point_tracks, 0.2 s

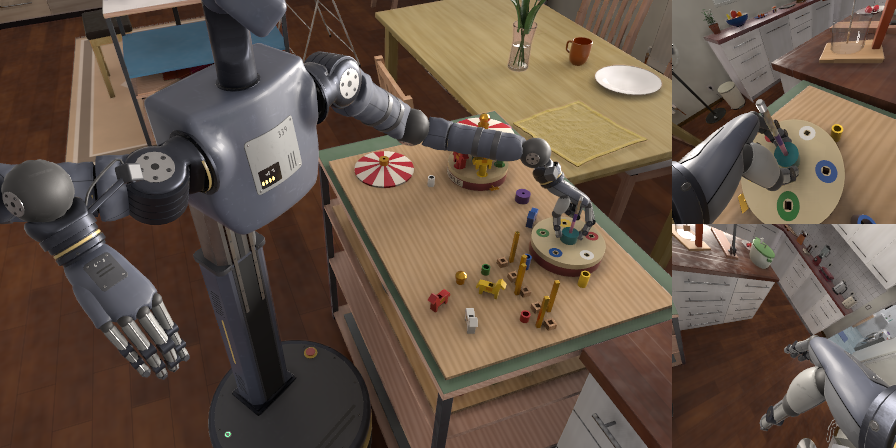R -241 141 720, 5 74 67, 76 40 -51, 96, tips 15 -12 123, 21 106 124, 4 106 125, -13 107 122, -28 104 102. L 581 22 1373, 0 94 33, -99 -4 12, 33, tips 15 -21 125, 24 -68 125, 6 -70 125, -10 -43 55, -22 -42 50. Base. Camera 1903, -5 -74 -67
0: (121.0, 268.3, 0.640)
1: (124.3, 310.2, 0.750)
2: (177.2, 355.1, 0.691)
3: (0.015, -0.012, 0.123)
4: (0.021, 0.106, 0.124)
5: (0.004, 0.106, 0.125)
6: (-0.013, 0.107, 0.122)
7: (-0.028, 0.104, 0.102)
10: (576.4, 185.2, 1.334)
11: (558.3, 231.5, 1.377)
12: (580.6, 232.5, 1.370)
13: (0.015, -0.021, 0.125)
14: (0.024, -0.068, 0.125)
15: (0.006, -0.070, 0.125)
16: (-0.010, -0.043, 0.055)
17: (-0.022, -0.042, 0.050)
base: (0.000, 0.000, 0.000)

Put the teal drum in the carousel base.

0: (121.0, 268.2, 0.640)
1: (124.3, 310.1, 0.750)
2: (177.2, 355.0, 0.691)
10: (576.8, 184.2, 1.332)
11: (558.0, 230.6, 1.375)
12: (581.6, 231.7, 1.368)
13: (0.015, -0.019, 0.125)
14: (0.024, -0.070, 0.125)
15: (0.006, -0.072, 0.125)
16: (-0.010, -0.044, 0.055)
